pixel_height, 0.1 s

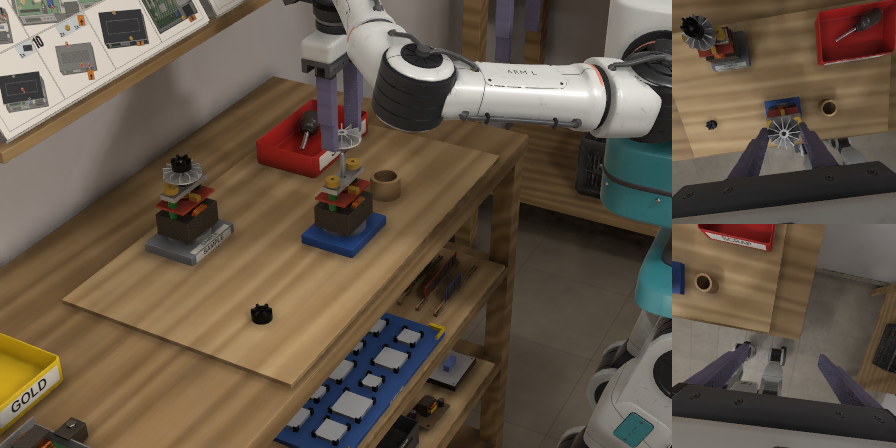R 283 750 1736, 0 100 0, 46 0 89, 128. L -12 770 1455, 0 100 0, 50 0 86, 57. Base. Camera 955, -1 54 84, 100 3 0

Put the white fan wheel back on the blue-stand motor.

R517037205 L340133183500500500488 B500500500
